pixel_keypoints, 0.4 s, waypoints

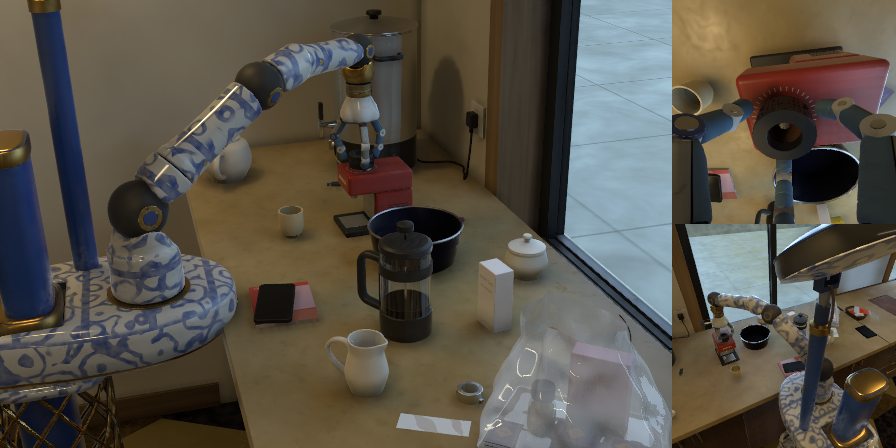R 58 -157 2107, 4 91 40, 94 11 -34, 68, tips 0 -42 147, 36 21 146, -36 21 146. Base. Camera 877, -4 -92 -40

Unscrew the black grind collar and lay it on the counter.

R521324500516389512531408487t500500500i501500500m500500500 B500500500
